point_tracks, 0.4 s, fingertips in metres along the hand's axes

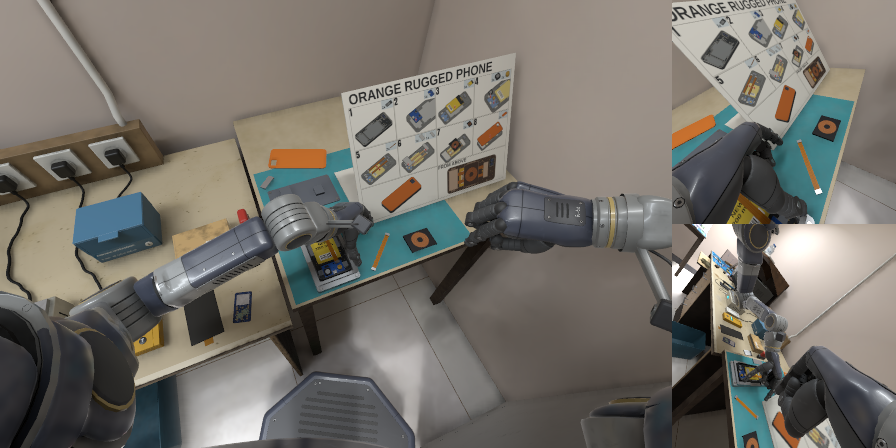R 204 24 443, -37 27 89, -88 -41 -24, 0, tips 21 44 80, 17 48 124, 6 43 74, -10 40 66, -22 39 60. L 61 36 644, 40 61 68, -32 79 -52, 59, tips 15 4 124, 15 -98 126, 6 -43 74, -10 -40 66, -22 -39 60. Base. Head 6 56. Camera 603, 0 -56 -83
0: (554.6, 215.2, 0.336)
1: (477.1, 241.7, 0.445)
2: (466.8, 236.4, 0.440)
3 thumb: (0.021, 0.044, 0.080)
4 index: (0.017, 0.048, 0.124)
5 middle: (0.006, 0.043, 0.074)
6 ring: (-0.010, 0.040, 0.066)
7 little: (-0.022, 0.039, 0.060)
10: (341.7, 203.1, 0.562)
11: (357.8, 255.1, 0.623)
12: (367.7, 225.1, 0.665)
13 thumb: (0.015, 0.004, 0.124)
14 index: (0.015, -0.098, 0.126)
15 middle: (0.006, -0.043, 0.074)
16 ring: (-0.010, -0.040, 0.066)
17 little: (-0.022, -0.039, 0.060)
base: (0.000, 0.000, 0.000)
head: (0.106, 0.979)

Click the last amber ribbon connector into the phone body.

0: (554.8, 215.3, 0.336)
1: (477.2, 241.8, 0.445)
2: (466.9, 236.5, 0.440)
3 thumb: (0.021, 0.044, 0.081)
5 middle: (0.006, 0.043, 0.075)
10: (351.5, 204.2, 0.584)
11: (364.6, 255.3, 0.643)
12: (376.4, 226.9, 0.683)
14 index: (0.015, -0.098, 0.125)
15 middle: (0.007, -0.043, 0.074)
16 ring: (-0.011, -0.040, 0.066)
17 little: (-0.021, -0.039, 0.060)
head: (0.103, 0.977)
